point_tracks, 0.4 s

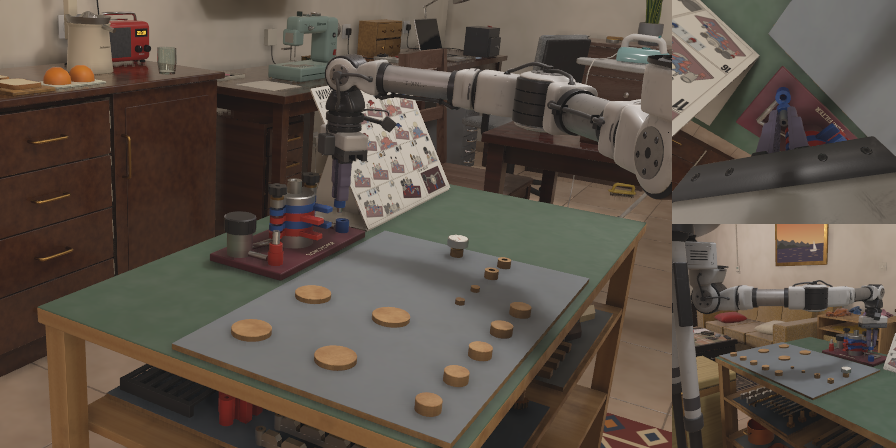R 8 -59 1507, -6 95 31, 42 30 -86, 12. Base. Camera 497, 6 -95 -31
0: (343.0, 129.0, 1.470)
1: (335.7, 189.6, 1.520)
2: (342.8, 194.1, 1.493)
base: (0.000, 0.000, 0.000)

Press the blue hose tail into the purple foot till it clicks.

0: (343.2, 132.3, 1.472)
1: (337.1, 193.5, 1.518)
2: (341.6, 196.4, 1.501)
